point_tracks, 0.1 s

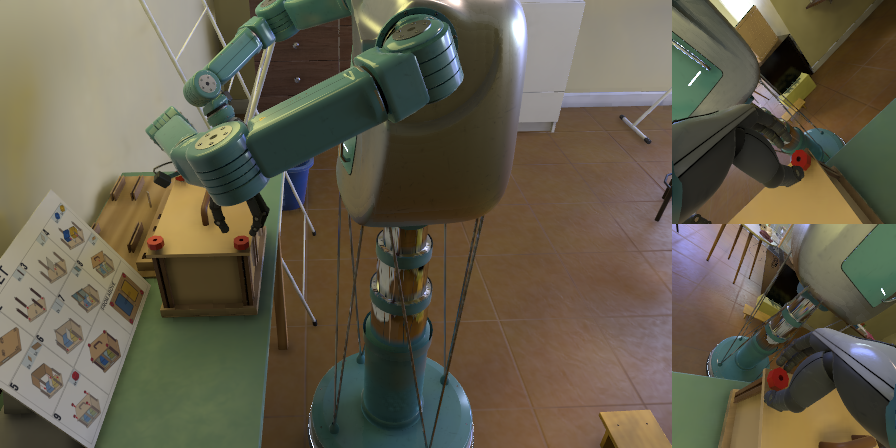R -197 -122 1348, 0 82 57, 90 25 -36, 41, tips 15 19 124, 24 75 125, 7 74 125. L -188 6 1108, 1 82 57, -100 -2 4, 41, tips 16 -19 124, 24 -74 125, 6 -75 125. Base. Camera 1597, -1 -82 -57
0: (247.3, 124.8, 1.279)
1: (241.2, 168.6, 1.359)
2: (262.9, 174.2, 1.337)
3: (0.015, 0.019, 0.124)
4: (0.024, 0.075, 0.125)
5: (0.007, 0.074, 0.125)
10: (231.5, 172.2, 1.040)
11: (222.9, 225.7, 1.110)
12: (253.7, 226.3, 1.107)
13: (0.016, -0.019, 0.124)
14: (0.024, -0.074, 0.125)
15: (0.006, -0.075, 0.125)
base: (0.000, 0.000, 0.000)

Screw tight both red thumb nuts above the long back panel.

0: (247.3, 124.9, 1.279)
1: (241.2, 168.6, 1.359)
2: (262.9, 174.2, 1.337)
10: (230.9, 167.7, 1.035)
11: (222.5, 221.8, 1.104)
12: (253.3, 222.4, 1.102)
13: (0.015, -0.019, 0.124)
